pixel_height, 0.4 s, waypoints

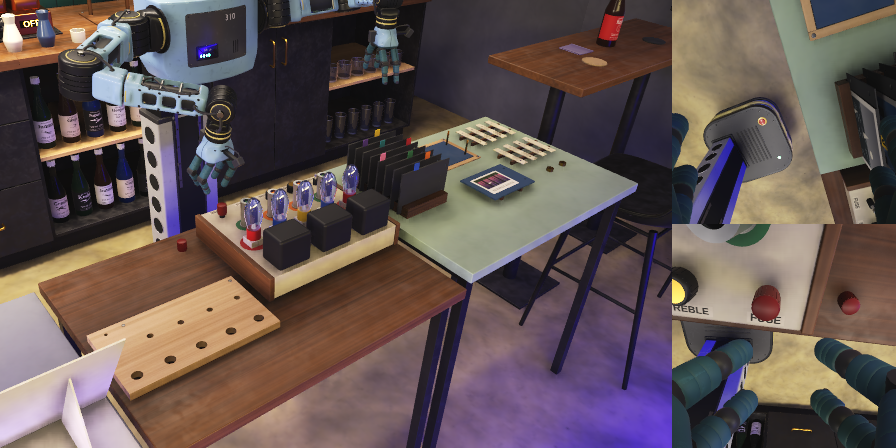R -253 783 1382, -17 98 14, -66 0 -75, 37, tips 18 -26 131, 19 26 131, -19 25 131, -19 -26 131. L 175 647 1858, 0 100 0, 39 0 -92, 112, tips 19 66 131, 19 -66 131, -19 -66 131, -19 66 131. Base. Camera 952, 4 54 84, 100 -7 0

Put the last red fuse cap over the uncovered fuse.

R193191153500425501501t500500500i500501500m500500500r500501500 L380071305500500500500 B500500500
